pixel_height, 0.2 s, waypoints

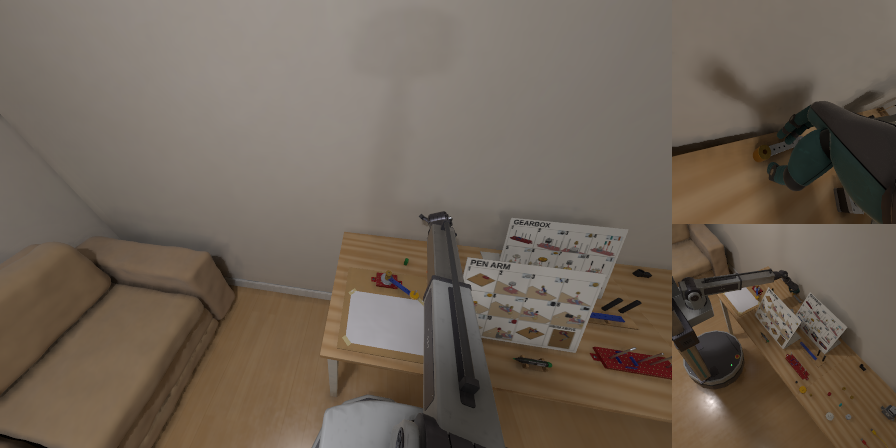R 509 818 752, 0 100 0, 86 0 51, 38, tips 15 21 122, 24 74 123, 7 74 122, -8 31 78, -18 32 70. Base. Camera 872, 0 68 73, 100 0 0

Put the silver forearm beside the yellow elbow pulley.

R435241041500500500501t500500500i500500500m500500500r500500499l501500500 B500500500
